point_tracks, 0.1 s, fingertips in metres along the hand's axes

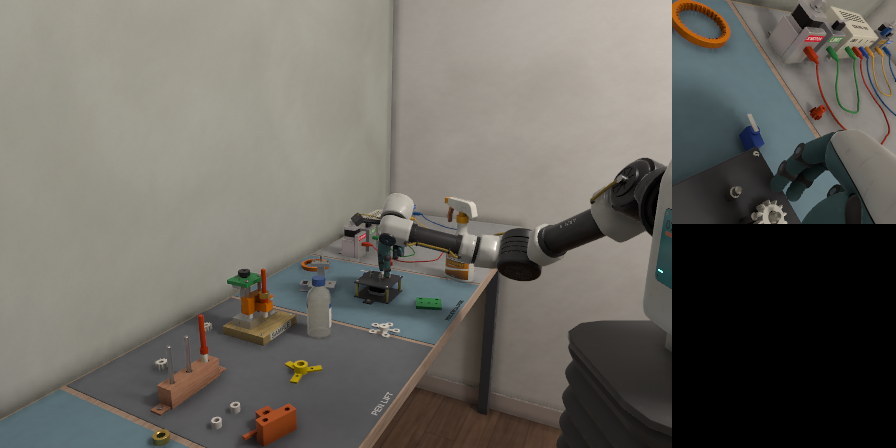R 140 129 1420, 1 97 26, -1 -26 97, 39, tips 15 20 124, 24 73 126, 6 74 125, -10 42 64, -22 40 58. Base. Camera 567, -1 -96 -26
0: (385.5, 227.6, 1.389)
1: (385.9, 272.3, 1.391)
2: (383.6, 265.1, 1.448)
3 thumb: (0.015, 0.020, 0.124)
4 index: (0.024, 0.073, 0.126)
5 middle: (0.006, 0.074, 0.125)
6 ring: (-0.010, 0.042, 0.064)
7 little: (-0.022, 0.040, 0.058)
base: (0.000, 0.000, 0.000)

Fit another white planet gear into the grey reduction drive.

0: (385.8, 212.9, 1.378)
1: (385.8, 257.9, 1.381)
2: (384.2, 251.2, 1.438)
4 index: (0.024, 0.074, 0.126)
6 ring: (-0.010, 0.041, 0.065)
7 little: (-0.021, 0.040, 0.059)
